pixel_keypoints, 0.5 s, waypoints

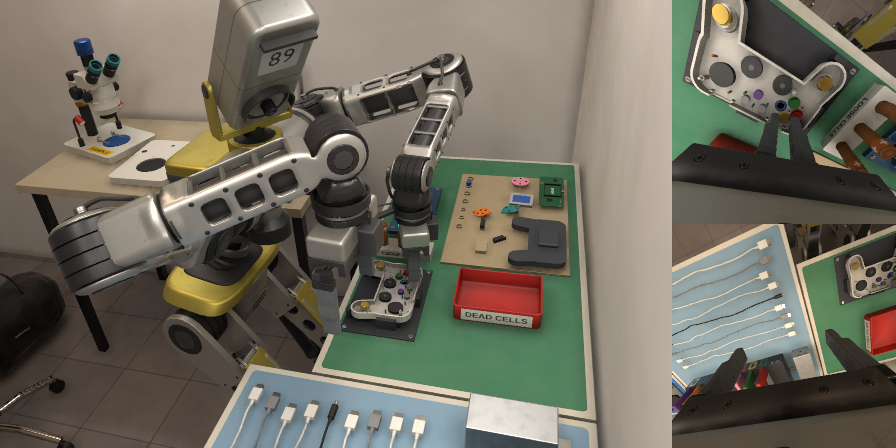R 18 90 760, 9 83 54, 39 -53 75, 110. L 146 89 1120, 9 83 54, -1 -55 84, 16. Base. Camera 738, -9 -83 -54

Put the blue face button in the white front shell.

R505485500 L576467489576540490578557490 B500500500
